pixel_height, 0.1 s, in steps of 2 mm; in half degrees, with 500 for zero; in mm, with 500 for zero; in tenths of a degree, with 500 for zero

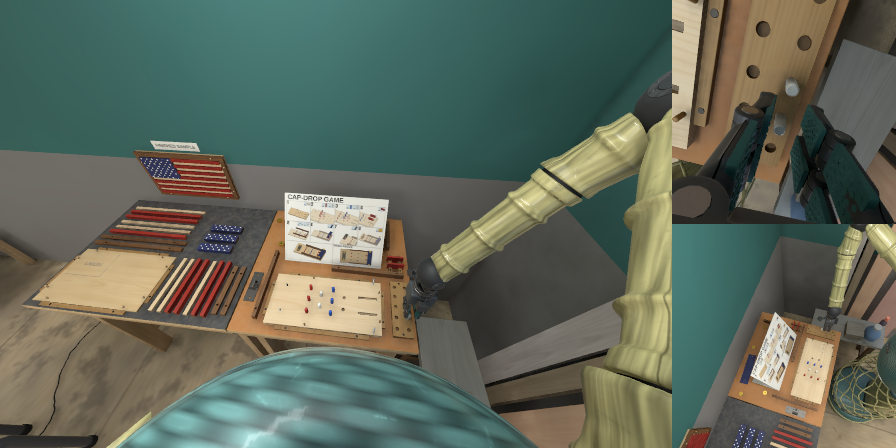R 261 761 325, -1 100 0, 99 1 -11, 26. Base. Camera 1683, 0 72 69, 100 0 0

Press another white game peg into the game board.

R410308461500500500500 B500500500
